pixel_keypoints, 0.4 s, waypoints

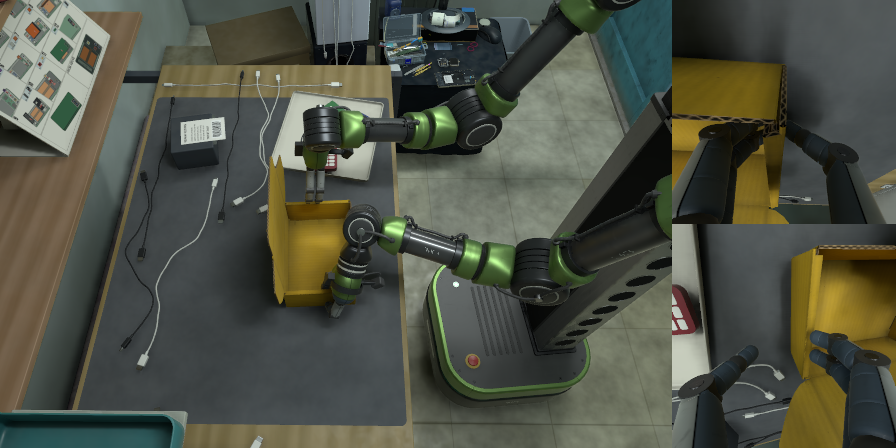R -57 -88 1218, -10 68 72, 11 73 -67, 56, tips 0 -37 146, 12 36 147, -12 36 147. L -15 175 1132, -30 50 81, 1 85 -52, 4, tips 0 5 142, 12 -16 145, -12 -15 146. Base. Camera 1890, -1 -51 -86

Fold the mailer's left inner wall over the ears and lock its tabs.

R485387503480428505481464501t500500500i500500500m500500500 L508581491492619496492608492t500501500i500499500m500499500 B500500500
